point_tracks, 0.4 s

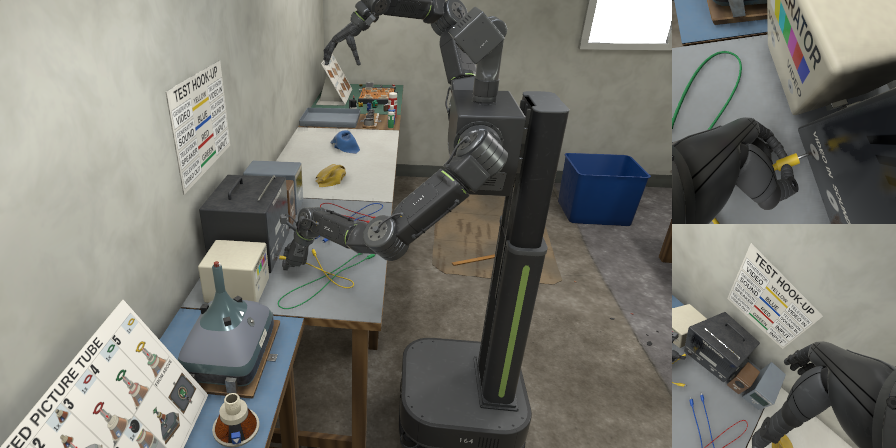R 20 -504 1579, 1 88 48, -99 -6 13, 81, tips 13 -10 103, 18 89 104, 3 90 105, -11 90 102, -24 88 86. L -164 112 1624, -44 21 87, 8 -96 28, 2, tips 15 -29 90, 16 -49 92, 5 -38 53, -8 -35 47, -18 -35 43. Base. Camera 911, -1 -88 -48
0: (341.3, 19.8, 1.521)
1: (357.7, 61.2, 1.573)
2: (325.6, 60.8, 1.586)
3: (0.013, -0.010, 0.103)
4: (0.018, 0.089, 0.104)
5: (0.003, 0.090, 0.105)
6: (-0.011, 0.090, 0.102)
7: (-0.024, 0.088, 0.086)
10: (297.6, 251.8, 1.519)
11: (284.0, 254.6, 1.627)
12: (283.2, 261.2, 1.621)
13: (0.015, -0.029, 0.090)
14: (0.016, -0.049, 0.092)
15: (0.005, -0.038, 0.053)
16: (-0.008, -0.035, 0.047)
17: (-0.018, -0.035, 0.043)
base: (0.000, 0.000, 0.000)

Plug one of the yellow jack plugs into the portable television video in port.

0: (341.3, 19.8, 1.522)
1: (357.7, 61.2, 1.573)
2: (325.6, 60.8, 1.586)
10: (294.4, 251.2, 1.519)
11: (280.9, 254.3, 1.626)
12: (280.2, 260.4, 1.621)
13: (0.016, -0.034, 0.087)
14: (0.016, -0.043, 0.089)
15: (0.005, -0.037, 0.054)
